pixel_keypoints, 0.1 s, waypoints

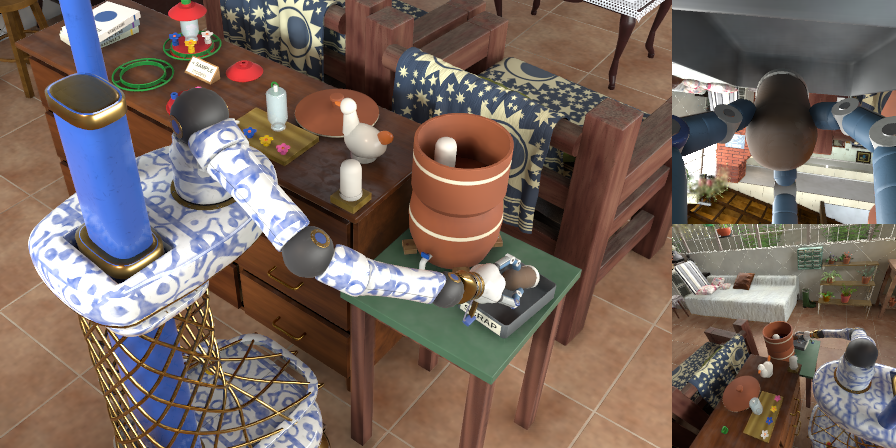R 396 126 1855, 69 -3 73, -44 -81 38, 42, tips 0 -30 146, 23 15 145, -25 16 146. Base. Camera 1412, -1 -75 -66

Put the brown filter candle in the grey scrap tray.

R642599510677605511666578508t500531485i465477475m537477474 B501500500
